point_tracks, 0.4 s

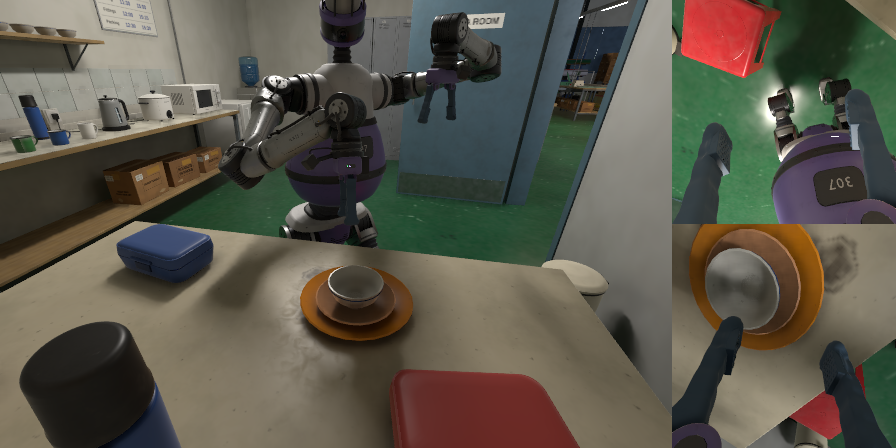R 26 -23 672, 3 97 24, -14 -24 96, 70. L 285 -300 866, 0 90 44, -85 24 -47, 100. Camera 454, 0 -90 -44
0: (345.7, 156.3, 0.643)
1: (350.8, 217.2, 0.629)
2: (343.3, 208.6, 0.716)
10: (443.1, 68.4, 0.813)
11: (421.2, 117.8, 0.837)
12: (450.8, 114.7, 0.894)

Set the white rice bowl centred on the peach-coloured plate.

0: (345.4, 147.8, 0.641)
1: (350.3, 208.7, 0.628)
2: (342.8, 200.9, 0.715)
10: (443.2, 68.6, 0.813)
11: (421.3, 118.0, 0.838)
12: (450.9, 114.9, 0.894)
